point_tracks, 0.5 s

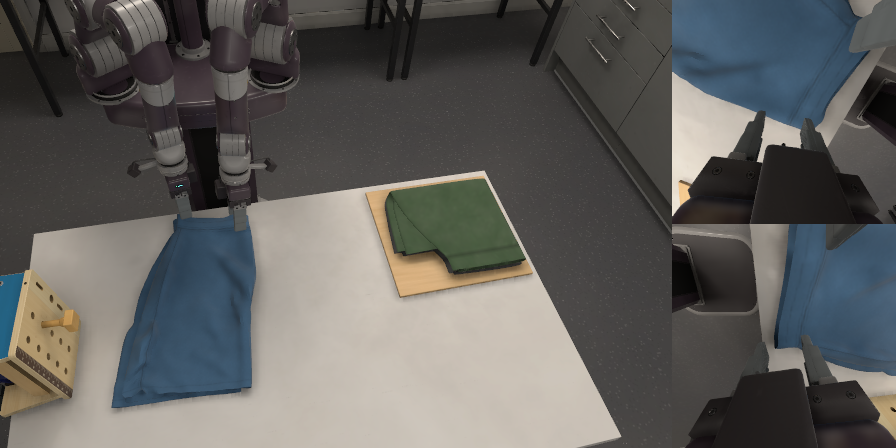R -381 -45 1348, -2 70 72, 40 66 -63, 48. L -241 -16 1317, -9 73 67, -34 -66 67, 52. Base. Camera 1139, 5 -60 -80
0: (172.9, 168.1, 1.262)
1: (179.3, 196.5, 1.369)
2: (185.2, 214.1, 1.326)
10: (234.4, 177.6, 1.237)
11: (233.1, 207.2, 1.341)
12: (239.6, 226.2, 1.293)
base: (0.000, 0.000, 0.000)

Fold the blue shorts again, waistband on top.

0: (172.6, 169.0, 1.267)
1: (182.2, 197.6, 1.375)
2: (179.6, 216.0, 1.326)
10: (232.6, 169.8, 1.281)
11: (237.8, 197.3, 1.391)
12: (237.3, 216.6, 1.340)
